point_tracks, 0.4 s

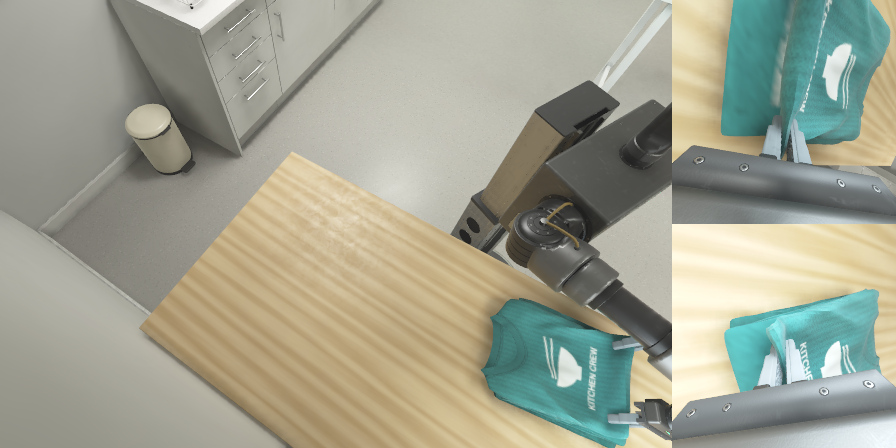R 700 490 937, -48 39 78, -82 -51 -25, 8. L 772 333 1018, -50 44 74, -82 -52 -25, 9. Base. Camera 1937, -1 -46 -89
0: (672.1, 420.4, 0.843)
1: (618.4, 421.2, 0.940)
2: (611.5, 417.0, 0.933)
10: (670.8, 336.1, 0.929)
11: (615.8, 343.4, 1.014)
12: (622.5, 347.9, 1.022)
base: (0.000, 0.000, 0.000)

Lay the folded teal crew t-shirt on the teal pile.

0: (675.4, 423.8, 0.851)
1: (620.4, 423.3, 0.948)
2: (614.5, 419.6, 0.941)
10: (674.0, 339.9, 0.937)
11: (618.7, 346.2, 1.021)
12: (624.3, 350.3, 1.029)
base: (0.000, 0.000, 0.001)
